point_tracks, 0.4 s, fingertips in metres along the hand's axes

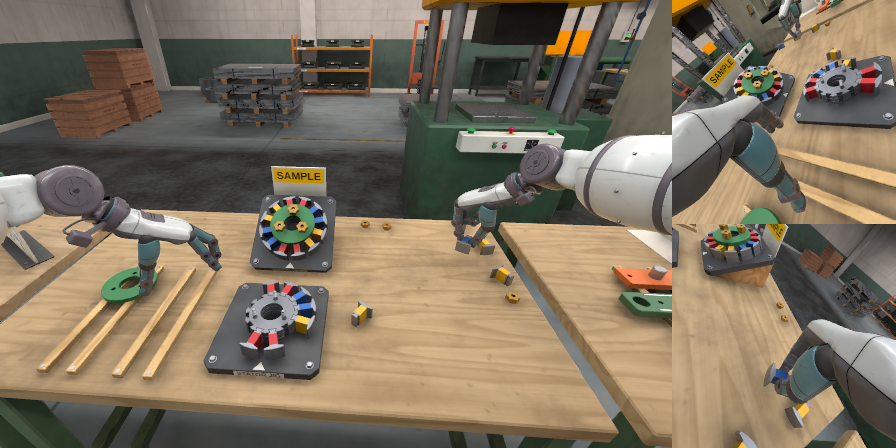R 341 36 807, 0 85 53, -68 -39 62, 1, tips 21 42 153, 24 72 155, 9 55 79. L -330 108 664, 1 85 53, -81 32 -50, 119, tips 21 14 152, 30 -128 154, 5 -130 154. Base. Head 4 32. Camera 520, 0 -85 -53
0: (477.3, 195.7, 0.743)
1: (470.2, 238.7, 0.800)
2: (462.5, 235.3, 0.813)
3 thumb: (0.021, 0.042, 0.153)
4 index: (0.024, 0.072, 0.155)
5 middle: (0.009, 0.055, 0.079)
10: (164.1, 226.3, 0.600)
11: (145.0, 287.1, 0.630)
12: (213.5, 261.0, 0.699)
13 thumb: (0.021, 0.014, 0.152)
14 index: (0.030, -0.128, 0.154)
15 middle: (0.005, -0.130, 0.154)
base: (0.000, 0.000, 0.000)
head: (0.068, 0.558)

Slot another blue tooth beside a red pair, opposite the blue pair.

0: (475.1, 203.4, 0.753)
1: (467.8, 245.3, 0.810)
2: (460.6, 242.1, 0.823)
3 thumb: (0.023, 0.057, 0.148)
4 index: (0.026, 0.059, 0.150)
10: (164.3, 226.3, 0.601)
11: (145.0, 287.1, 0.630)
12: (213.6, 261.0, 0.699)
13 thumb: (0.021, 0.013, 0.152)
14 index: (0.030, -0.130, 0.153)
